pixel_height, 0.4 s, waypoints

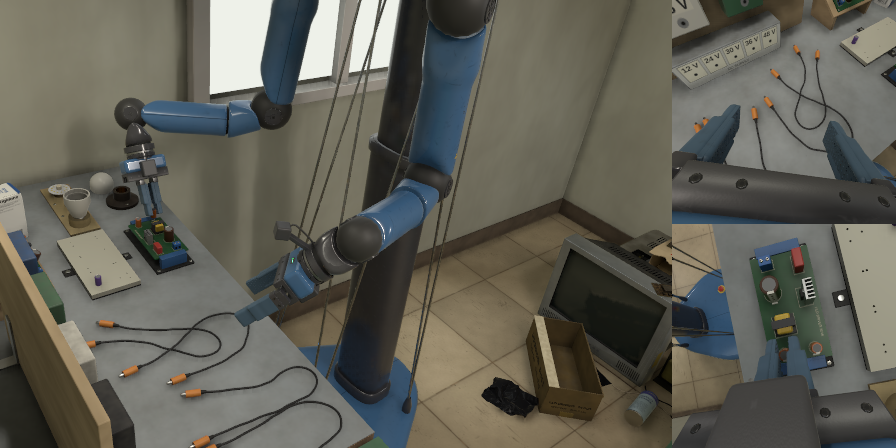R -336 834 1289, 28 86 -42, -83 0 -56, 12. L -67 731 872, -77 64 -3, 7 13 99, 94. Base. Camera 901, 6 54 84, 99 -11 0

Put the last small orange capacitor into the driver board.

R154210062501494501497 L250299170 B500500500
